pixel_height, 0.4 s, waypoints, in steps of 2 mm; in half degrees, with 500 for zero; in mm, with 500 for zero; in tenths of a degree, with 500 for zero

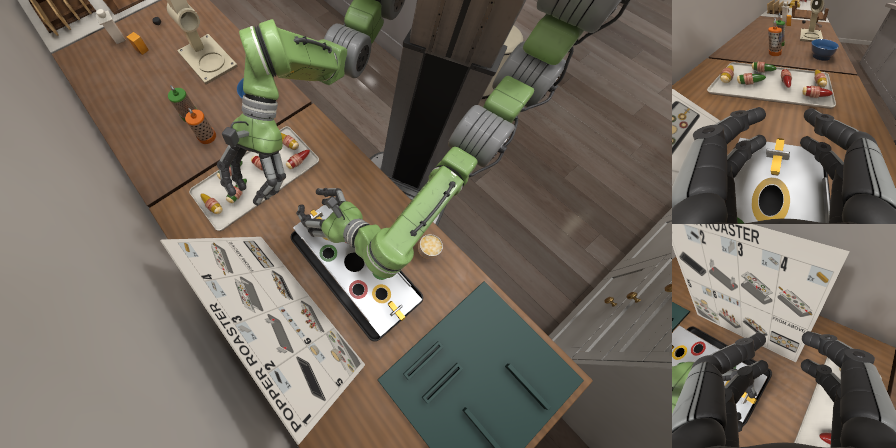R -190 558 298, -25 74 -62, -92 0 38, 40, tips 18 -27 146, 18 28 147, -18 28 147, -18 -28 146. L -75 703 334, -62 47 63, 70 -3 71, 42, tips 18 29 147, 18 -28 147, -18 -29 147, -18 28 146. Base. Camera 1674, -3 93 37, 100 3 0

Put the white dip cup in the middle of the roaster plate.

R249190558500500500501t500500500i500500500m500500500r500500500 L331209487499450493532t500515500i500483500m500484499r500517500 B500500500
